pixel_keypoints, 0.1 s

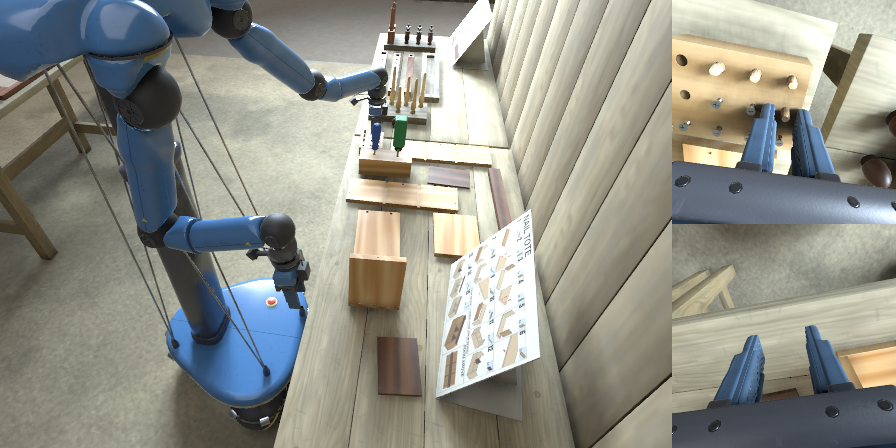R -97 178 1072, 12 74 67, 17 -68 72, 41. L 154 -376 1737, 1 72 69, 13 -69 71, 20. Base. Camera 993, -1 -72 -69

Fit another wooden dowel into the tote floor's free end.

R451557500 L539318500537355500537363500 B500500500
